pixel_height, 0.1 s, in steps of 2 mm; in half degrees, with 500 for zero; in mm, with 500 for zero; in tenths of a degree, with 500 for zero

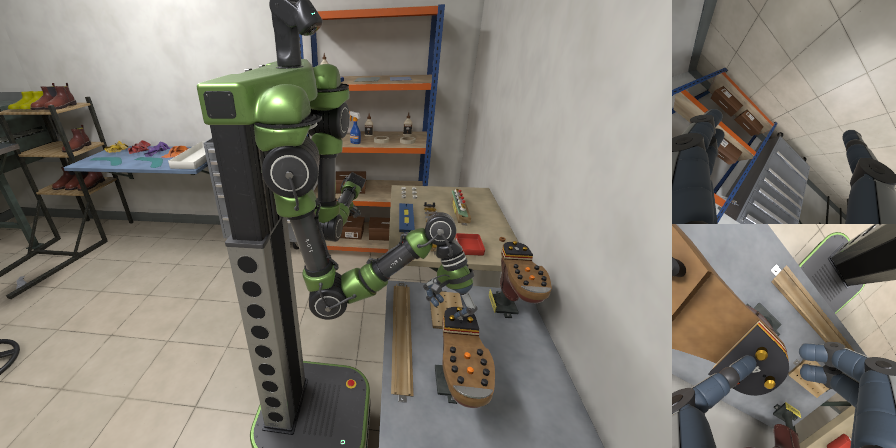R 270 671 735, -8 99 9, -67 -12 73, 43, tips 0 -37 136, 12 23 131, -12 23 131. L 20 819 1535, 6 88 47, -79 33 -52, 126, tips 0 75 145, 12 -74 147, -12 -74 147. Base. Camera 1703, -2 48 88, 100 3 0

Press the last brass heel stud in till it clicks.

R442299520497496497547t500477509i500525516m500525516 L345219442 B500500500
